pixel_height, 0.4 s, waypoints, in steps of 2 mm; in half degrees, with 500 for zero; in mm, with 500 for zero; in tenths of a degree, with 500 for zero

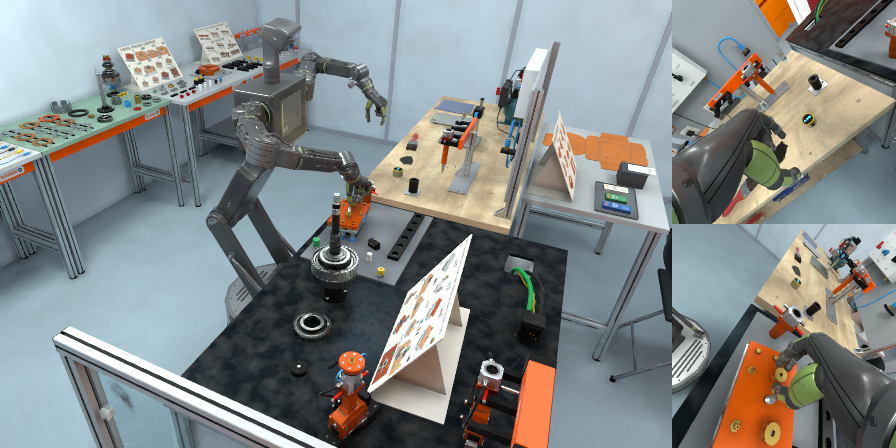R 92 876 1528, -1 100 -1, 53 2 85, 25, tips 15 27 124, 25 65 125, 6 68 124, -10 43 56, -22 42 51. L 200 767 2071, 0 100 0, -84 0 54, 34, tips 15 -13 124, 15 -80 125, 6 -43 74, -10 -40 66, -21 -39 60. Base. Camera 1834, 2 54 84, 100 -3 0

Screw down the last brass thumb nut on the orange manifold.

R354201479502410501503t500499501i499503500m500501501r500497507l501498505 L375120533500500500501t500500500i501501499m500500500r500500500l500500500 B500500500
